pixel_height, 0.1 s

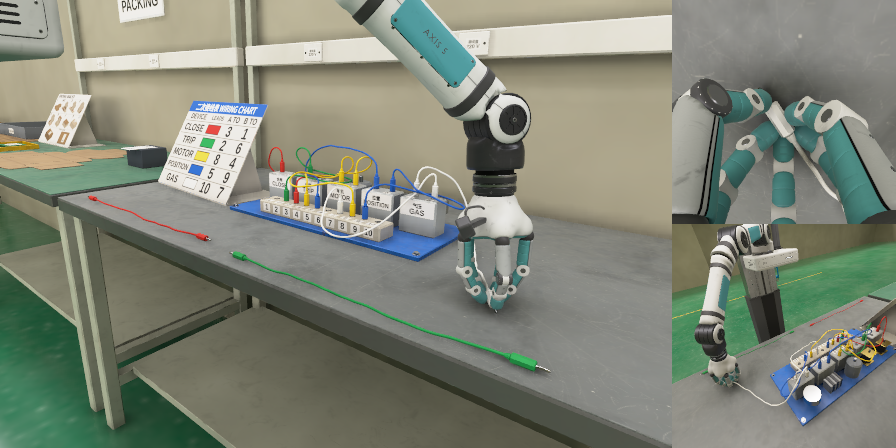R 239 285 600, 6 99 -9, 7 9 99, 23, tips 0 -29 147, 14 -5 148, 10 12 147, -9 11 148, -11 -4 148. Camera 302, 0 29 96, 100 -2 0

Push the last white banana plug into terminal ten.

R489292016501500500480t500511495i486505491m490488491r509488490l514504490
